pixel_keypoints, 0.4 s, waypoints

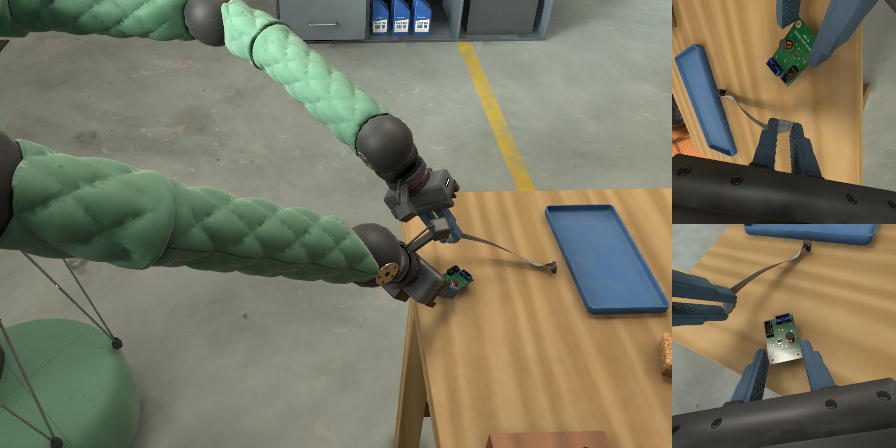R 169 95 1012, 59 25 76, 57 54 -62, 39. L 193 16 1068, 56 68 48, -75 17 64, 16. Camera 762, 0 -76 -65

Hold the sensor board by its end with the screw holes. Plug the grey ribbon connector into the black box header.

R555554517588568509606599509 L581433501605517491619511500
